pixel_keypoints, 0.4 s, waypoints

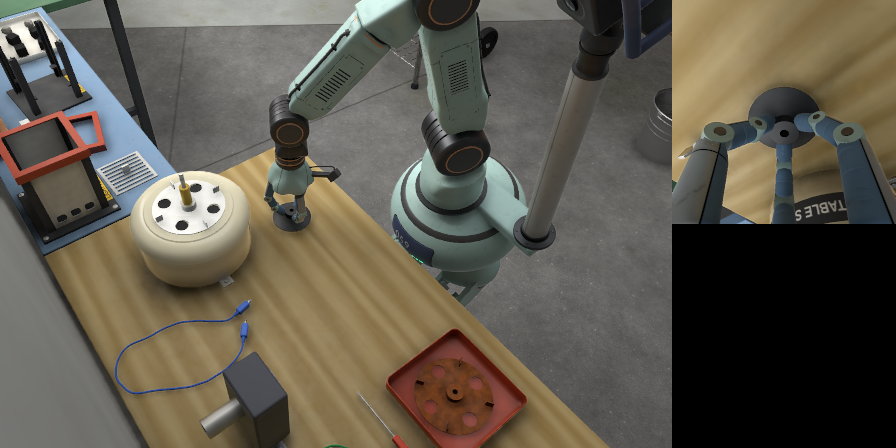R -97 -31 1223, -4 64 77, -52 64 -56, 23, tips 0 -19 147, 17 11 146, -17 10 147. Base. Camera 955, 4 -64 -77

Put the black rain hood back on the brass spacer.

R454389460459445460451457466t500511495i488492494m514491493 B500500500
